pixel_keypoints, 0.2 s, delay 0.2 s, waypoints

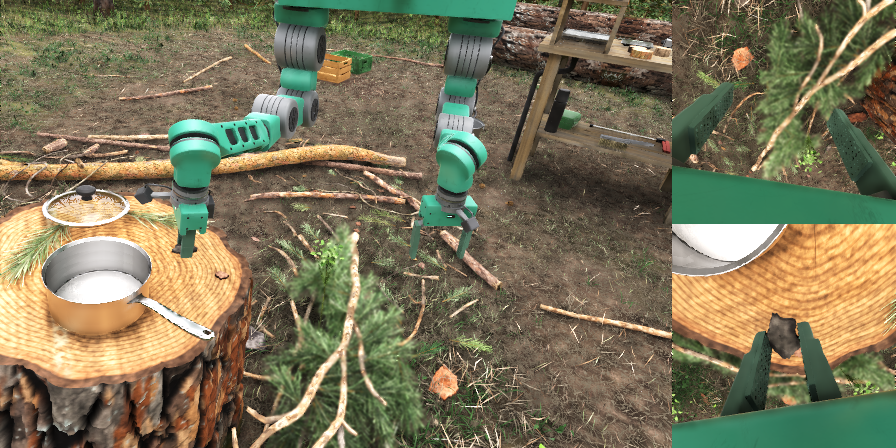R -311 55 888, -27 78 56, -40 -62 67, 29. L 235 65 1005, -7 83 55, -99 0 -13, 104. Camera 1252, 7 -83 -55

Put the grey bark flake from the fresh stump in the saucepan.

R297463423304549437292530421 L610475500574540500625540500
